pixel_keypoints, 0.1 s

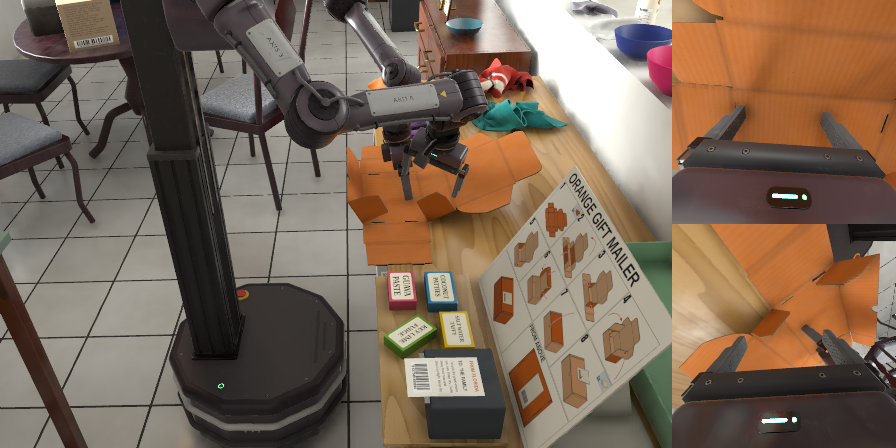R 209 -97 1351, -4 58 81, -87 -42 26, 110. L 178 -105 1550, 22 80 55, -1 57 -82, 110. Base. Camera 1560, -4 -82 -57

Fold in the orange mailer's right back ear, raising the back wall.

R606365513624440509566422494 L560378502570461500566420504 B500500500
